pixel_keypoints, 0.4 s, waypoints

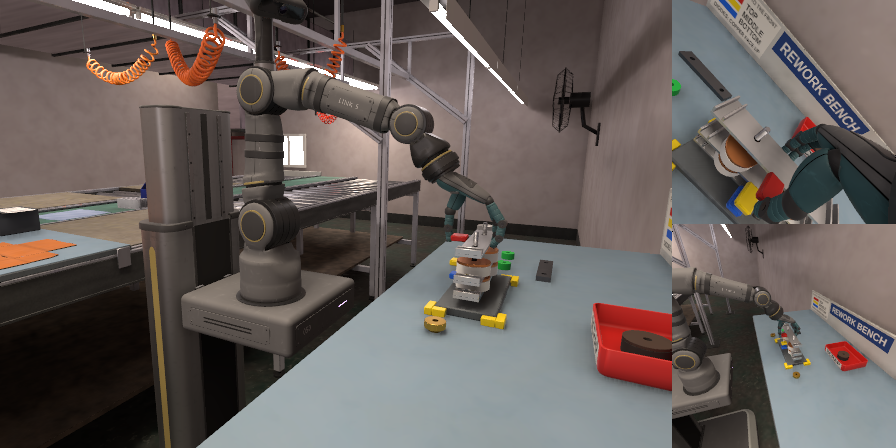R 228 23 707, 0 98 19, 88 9 -46, 60, tips 12 5 105, 18 77 105, 4 78 105. Base. Camera 258, 0 -98 -19

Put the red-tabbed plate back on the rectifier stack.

R636430506613531501651538511t500521498i500485500m501492500 B500500500
